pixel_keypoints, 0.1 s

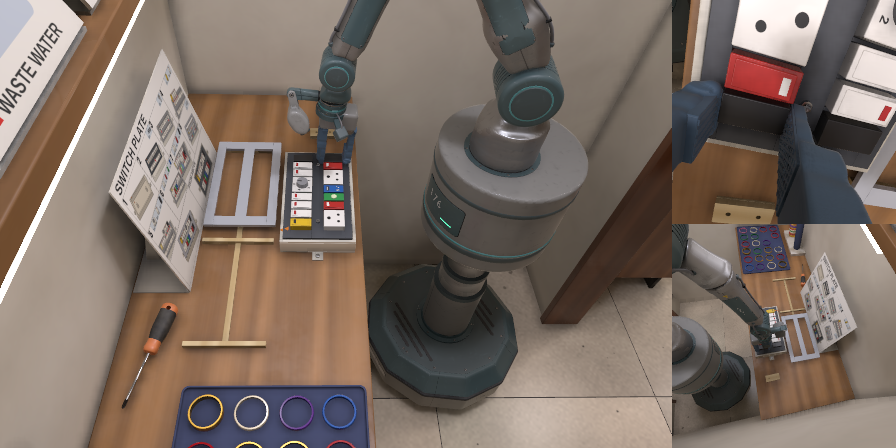R -29 -164 1213, -14 63 76, -99 -7 -12, 43. Base. Camera 1731, 4 -65 -76

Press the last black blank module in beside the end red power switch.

R494340500503400501471396499 B500500500
